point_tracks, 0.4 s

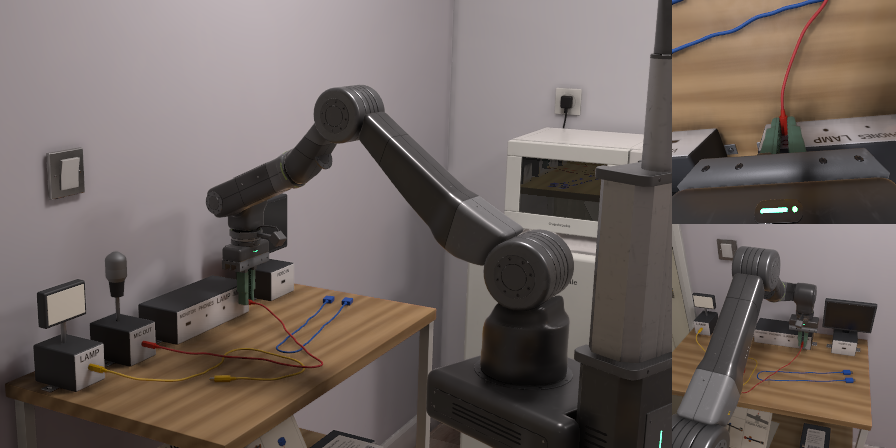R -193 159 2080, -1 98 22, -49 18 -85, 10. Base. Camera 667, 1 -97 -22
0: (244.9, 242.6, 2.054)
1: (249.2, 295.2, 2.093)
2: (241.2, 298.6, 2.067)
base: (0.000, 0.000, 0.000)

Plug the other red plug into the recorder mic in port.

0: (243.6, 242.4, 2.055)
1: (245.9, 295.2, 2.092)
2: (240.6, 297.6, 2.075)
base: (0.001, 0.000, 0.000)
